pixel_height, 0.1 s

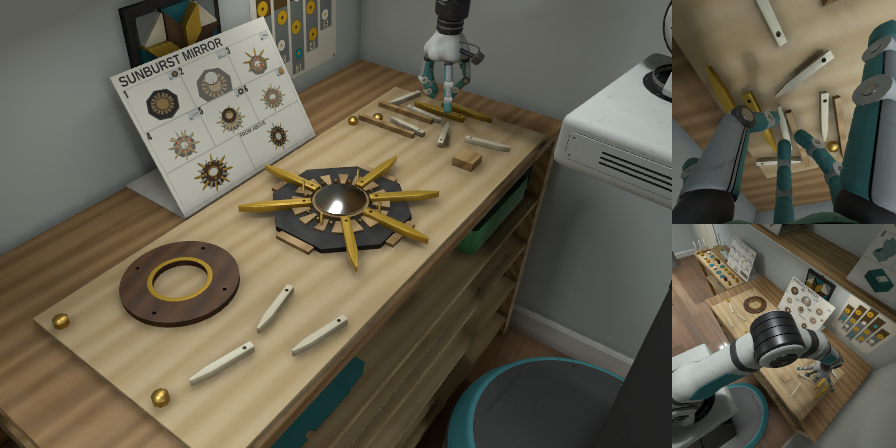R 260 640 1328, 0 100 0, -94 0 34, 28, tips 0 -22 147, 113 -36 129, 12 18 147, -13 18 147, -113 -37 129. Base. Camera 743, 0 62 78, 100 -1 0

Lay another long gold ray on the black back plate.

R442087103500467500500t500500500i500499500m501501501r500500500l500500500 B500500500
